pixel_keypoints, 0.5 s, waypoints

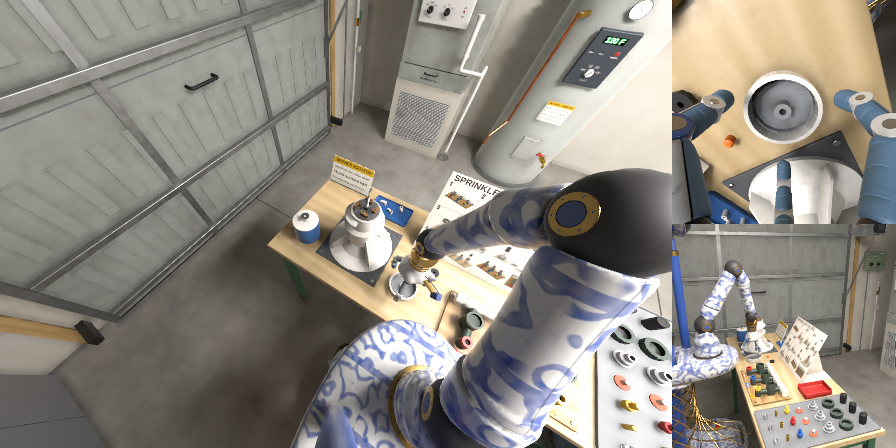R 226 189 732, 0 56 83, -100 -7 5, 109, tips 0 -63 147, 55 32 147, -54 31 147. Base. Camera 1484, 0 -57 -82

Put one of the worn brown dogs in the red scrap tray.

R586515371591552384556543394t500513500i483491500m516491499 B500500500
